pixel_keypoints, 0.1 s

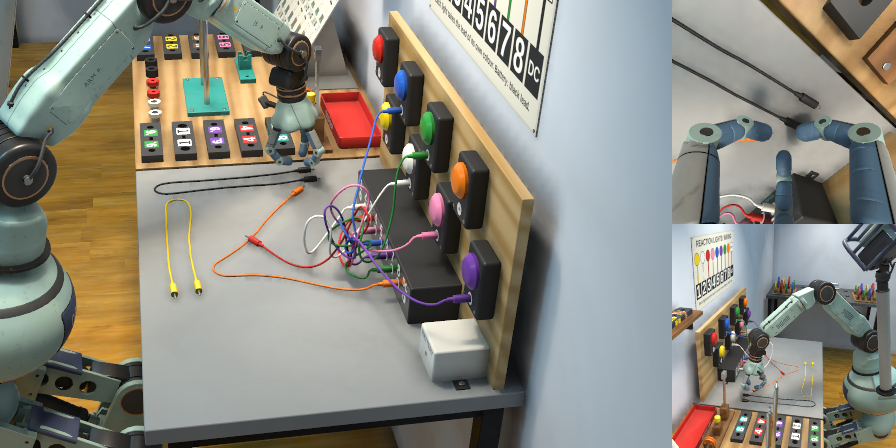R -75 -129 2024, 9 83 55, 95 -23 20, 30, tips 0 -23 133, 20 12 132, -20 11 133. Base. Camera 988, 4 -86 -52

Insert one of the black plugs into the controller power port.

R457348507452428507475420507t500500500i500500500m500500500 B500500500
